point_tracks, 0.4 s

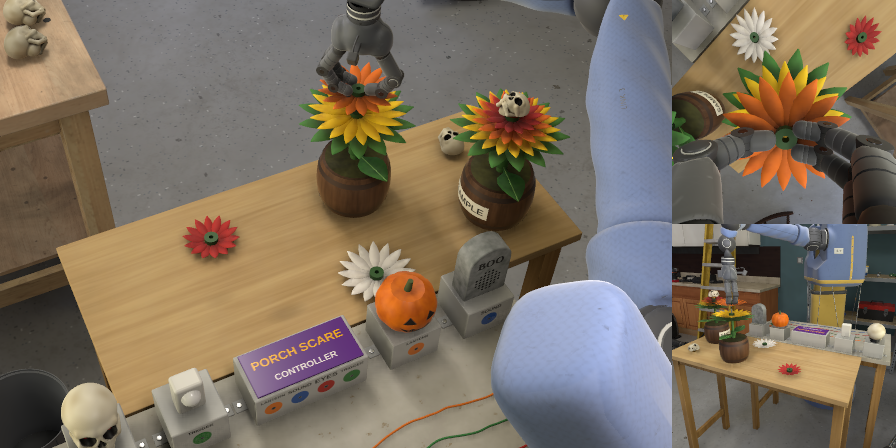R 44 -250 1814, -2 64 77, -95 -25 18, 18, tips 0 -21 158, 15 19 159, -15 19 160. Base. Camera 1499, 2 -65 -76
0: (361.0, 40.0, 1.721)
1: (368.1, 92.3, 1.810)
2: (348.8, 87.8, 1.817)
3: (0.000, -0.021, 0.158)
4: (0.015, 0.019, 0.159)
5: (-0.015, 0.019, 0.160)
base: (0.000, 0.000, 0.000)

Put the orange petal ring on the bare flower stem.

0: (361.1, 47.1, 1.733)
1: (364.1, 97.4, 1.824)
2: (352.4, 94.6, 1.828)
3: (0.000, -0.017, 0.157)
4: (0.015, 0.016, 0.158)
5: (-0.015, 0.015, 0.158)
